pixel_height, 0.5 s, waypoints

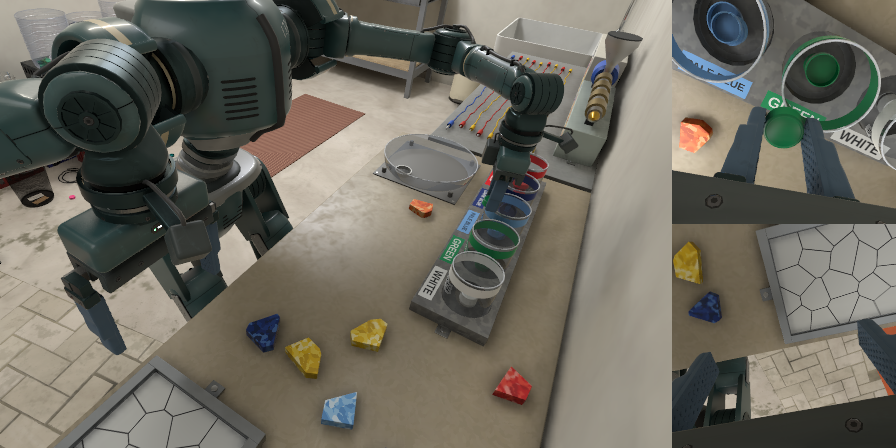R -148 329 266, 0 100 0, -52 0 -85, 110. L 330 436 622, -1 100 1, -30 1 -95, 29. Base. Camera 585, 5 64 77, 100 -7 0

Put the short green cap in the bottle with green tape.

L491243073499491499496 B500500500
